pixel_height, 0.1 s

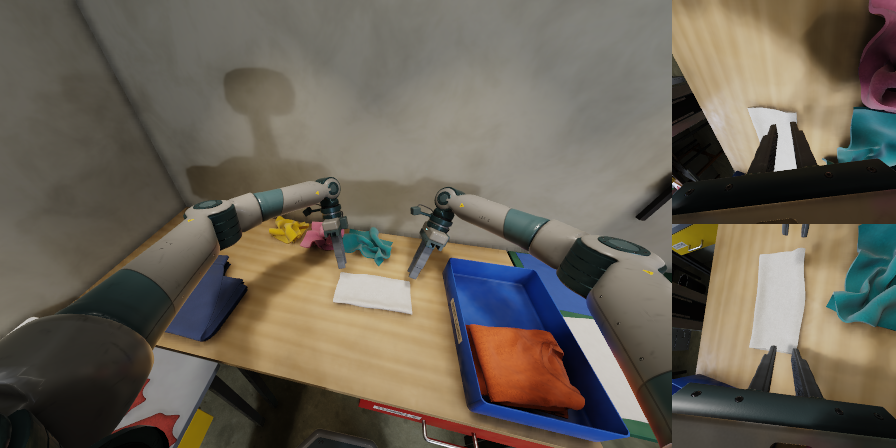R 255 609 460, -33 88 -35, 20 43 88, 28. L 20 608 500, 20 88 -44, 15 41 90, 24. Base. Camera 678, 0 65 76, 100 0 0

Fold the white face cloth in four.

R409268087503517490500 L334257093512500500501 B500500500
